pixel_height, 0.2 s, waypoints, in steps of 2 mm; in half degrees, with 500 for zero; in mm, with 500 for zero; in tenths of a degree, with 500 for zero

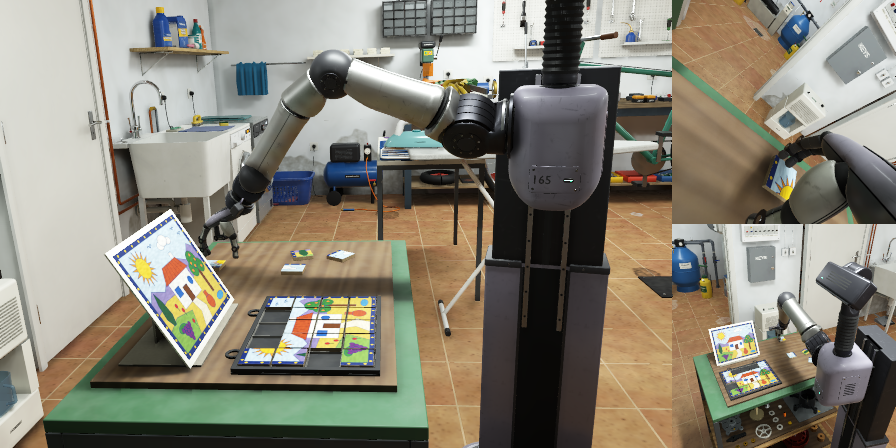R -278 403 1226, 0 100 -1, -94 1 34, 63, tips 13 1 105, 20 77 105, 5 77 105, -8 34 55. Base. Camera 1266, -1 27 96, 100 4 0

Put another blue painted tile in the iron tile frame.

R211253424501479501500t500500500i500500500m500500500r500500500 B500500500
